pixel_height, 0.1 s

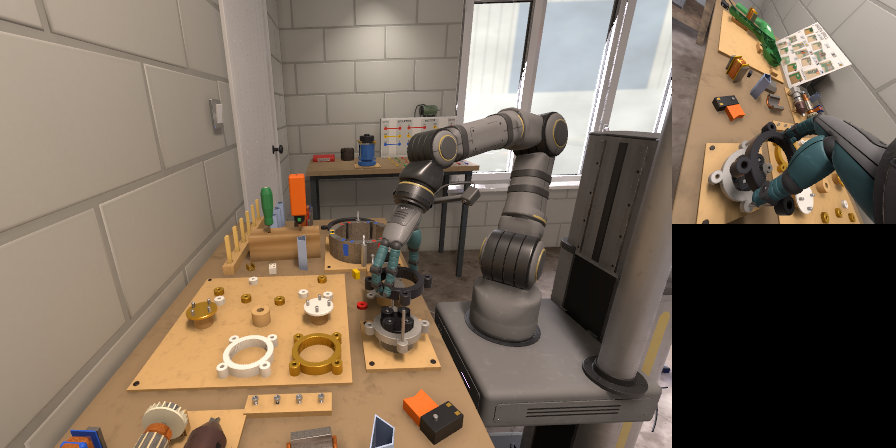R 92 259 475, 0 100 0, -69 0 -72, 74, tips 13 -4 105, 20 83 106, 5 82 106. Base. Camera 383, -1 33 94, 100 3 0

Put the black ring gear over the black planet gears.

R398277123500500500485t501527501i499490502m500488500 B500500500
